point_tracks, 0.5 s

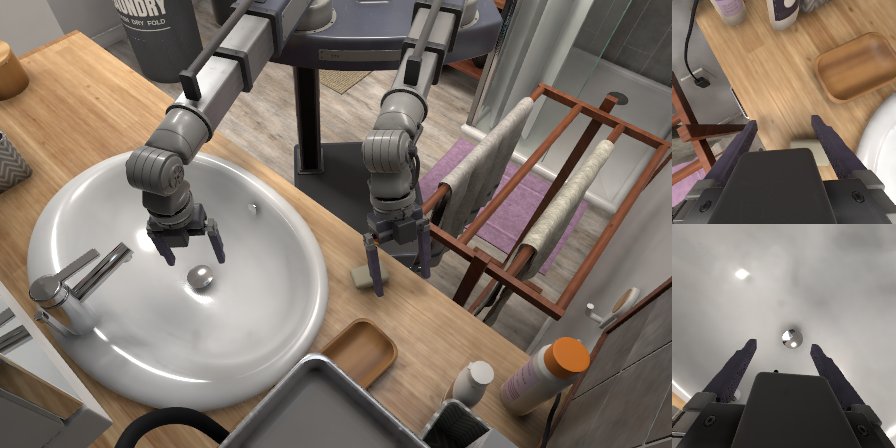R -258 62 840, -1 58 82, -100 4 -5, 80. L 115 96 791, 16 85 49, -92 31 -24, 80. Camera 747, 1 -58 -82
0: (177.2, 218.6, 0.742)
1: (222.2, 255.4, 0.842)
2: (167.3, 257.9, 0.838)
10: (394.4, 219.1, 0.731)
11: (375.3, 288.5, 0.779)
12: (426.5, 268.9, 0.802)

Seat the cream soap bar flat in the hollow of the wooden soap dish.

0: (177.1, 218.5, 0.742)
1: (222.2, 255.3, 0.842)
2: (167.2, 257.9, 0.838)
10: (375.1, 209.3, 0.742)
11: (355.6, 277.7, 0.790)
12: (407.7, 260.7, 0.811)
